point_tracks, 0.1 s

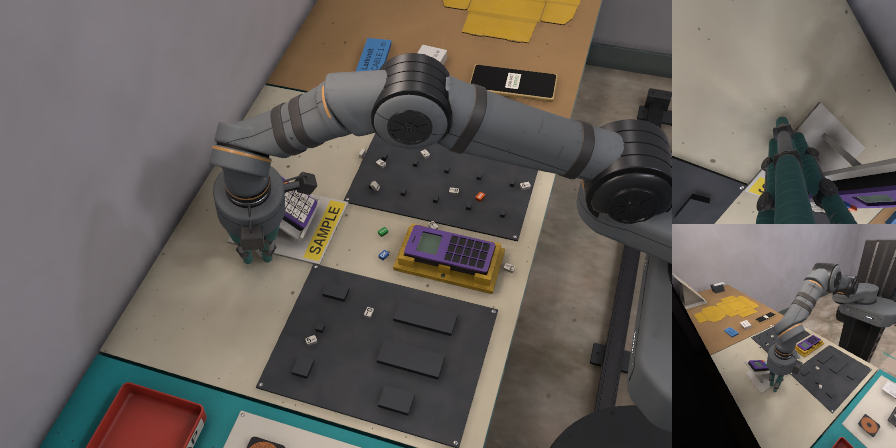R -127 44 1330, -2 47 88, -91 -38 18, 19. Camera 1830, -7 -65 -76
0: (251.1, 214.2, 1.225)
1: (266.9, 254.6, 1.327)
2: (245.3, 245.4, 1.334)

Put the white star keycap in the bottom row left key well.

0: (250.8, 213.1, 1.223)
1: (265.7, 253.3, 1.325)
2: (246.1, 244.8, 1.332)
